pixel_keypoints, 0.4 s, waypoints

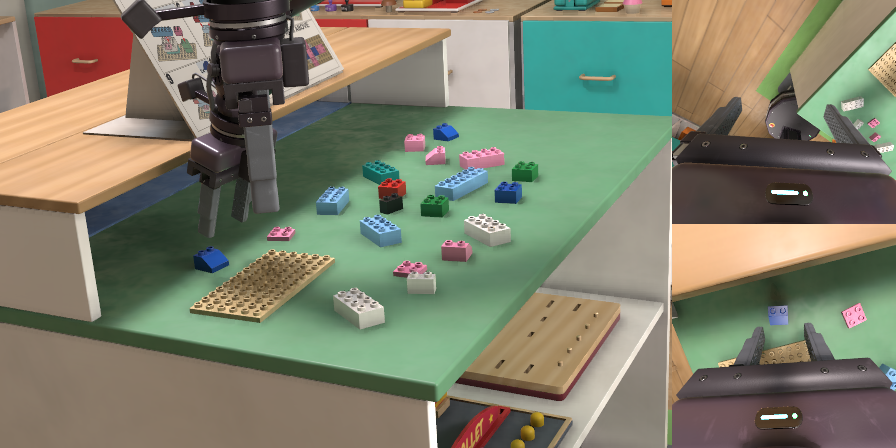R -142 -7 1419, -17 85 51, 60 -32 74, 52. L -61 -41 955, 8 94 33, -8 -33 94, 110. Base. Camera 519, -8 -94 -33

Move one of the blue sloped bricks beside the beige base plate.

R390402507357537508396509507 L412219501 B500500500
